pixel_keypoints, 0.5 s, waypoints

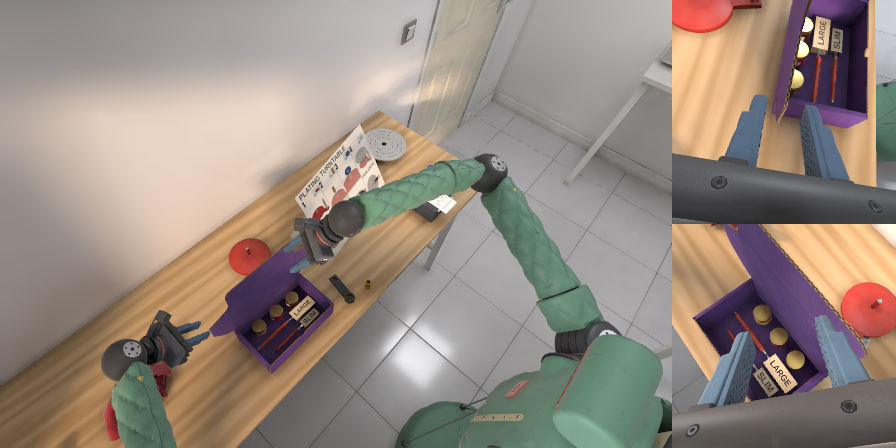R -117 93 1038, -68 51 53, -33 -86 40, 51. L -358 282 1027, 48 -6 87, 73 58 -36, 29. Base. Camera 1249, 4 -56 -82

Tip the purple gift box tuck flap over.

R466471544457534535440511530 L325680501370667501359648501
